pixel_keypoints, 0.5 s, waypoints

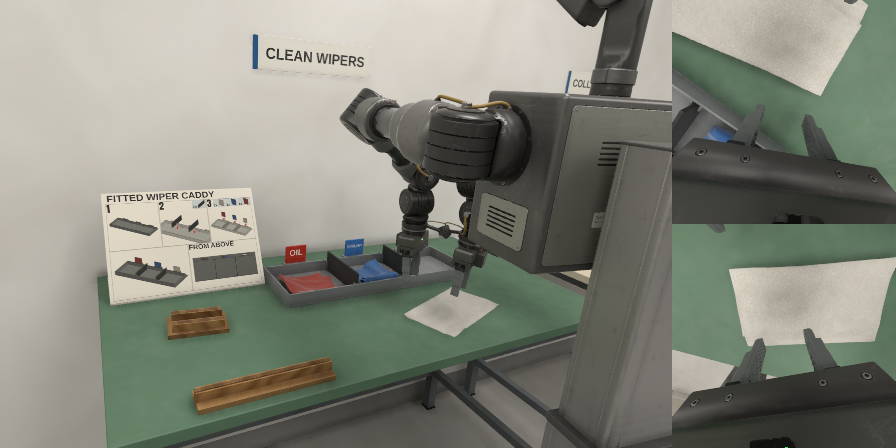R 326 168 1222, -15 93 33, 53 -21 82, 54. L 208 140 1289, -3 96 27, -53 21 -82, 54. Base. Camera 583, 6 -96 -28

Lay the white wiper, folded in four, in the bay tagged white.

R632531500617600500625586500 L577512500568579500578567500 B500500406
